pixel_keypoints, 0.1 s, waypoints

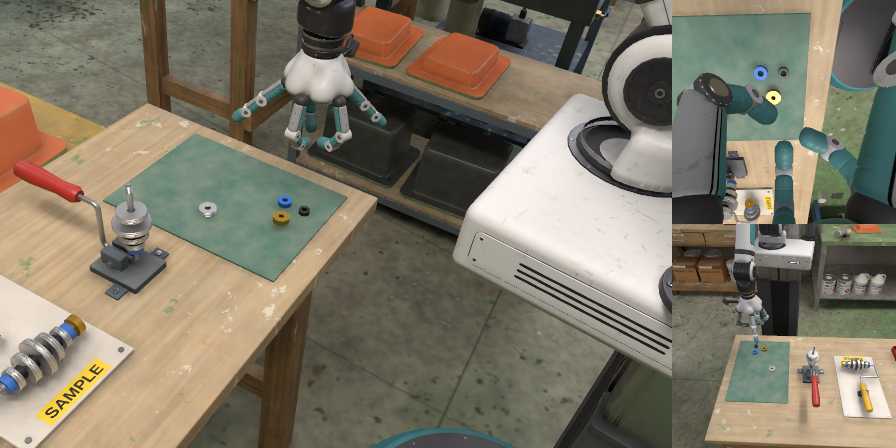R -37 -131 1007, -11 76 65, 13 66 -75, 29, tips 0 -23 132, 113 -37 129, 13 18 133, -13 18 133, -113 -37 129. Base. Camera 709, 12 -75 -65

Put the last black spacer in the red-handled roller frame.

R481296520473382521475411518t500500500i500500501m501501500r499501500l500500500 B499500500
